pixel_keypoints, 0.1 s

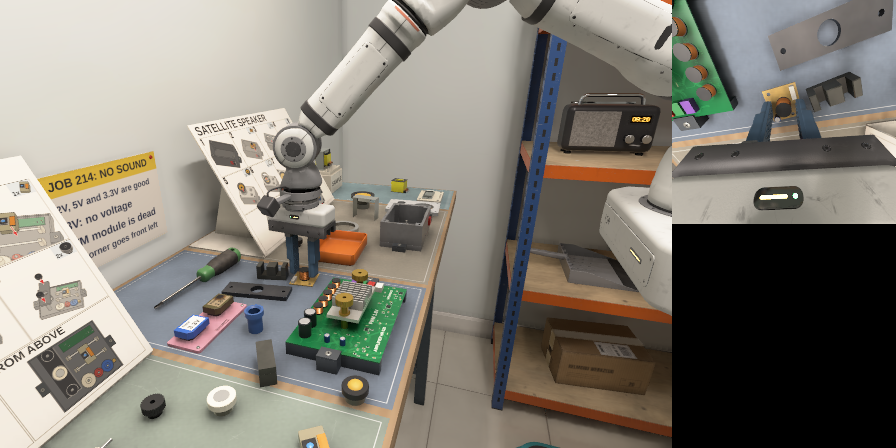R -59 80 730, 2 94 35, -91 -13 40, 29. Base. Camera 357, -1 -93 -35

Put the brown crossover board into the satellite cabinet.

R465471499475565505461561494 B500500500
